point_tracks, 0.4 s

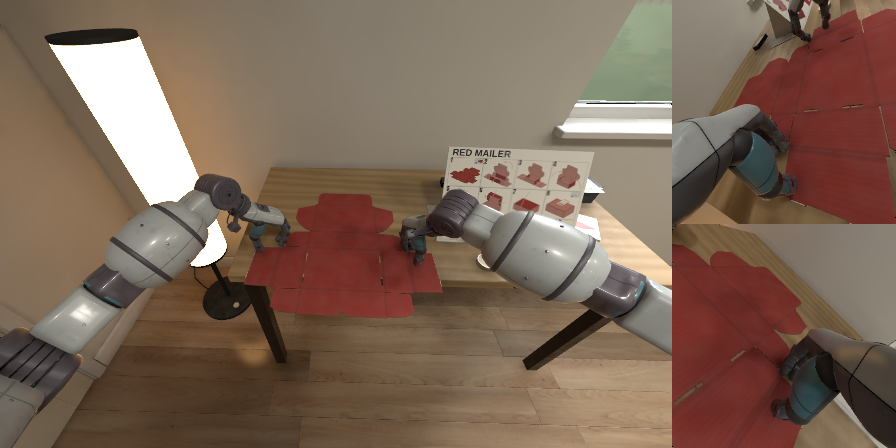R 234 88 796, 7 79 61, -18 -59 79, 43, tips 22 26 153, 30 90 154, 6 90 155. L -207 62 824, -12 74 67, -82 30 -48, 43, tips 22 -26 154, 30 -90 154, 6 -90 155. Base. Head 0 43. Camera 1412, 0 -73 -68
0: (415.8, 220.7, 0.723)
1: (415.7, 259.0, 0.771)
2: (407.2, 245.1, 0.820)
3: (0.022, 0.026, 0.153)
4: (0.030, 0.090, 0.154)
5: (0.006, 0.090, 0.155)
10: (267.8, 213.9, 0.744)
11: (260.2, 246.0, 0.809)
12: (279.1, 239.2, 0.840)
13: (0.022, -0.026, 0.154)
14: (0.030, -0.090, 0.154)
15: (0.006, -0.090, 0.155)
base: (0.000, 0.000, 0.000)
head: (0.000, 0.751)

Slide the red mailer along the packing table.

0: (415.6, 221.9, 0.724)
1: (415.7, 260.3, 0.770)
2: (407.2, 246.6, 0.820)
3: (0.022, 0.026, 0.154)
4: (0.030, 0.090, 0.155)
5: (0.006, 0.089, 0.154)
10: (267.0, 217.9, 0.734)
11: (259.1, 250.3, 0.798)
12: (278.5, 243.3, 0.829)
14: (0.030, -0.090, 0.155)
head: (0.001, 0.752)
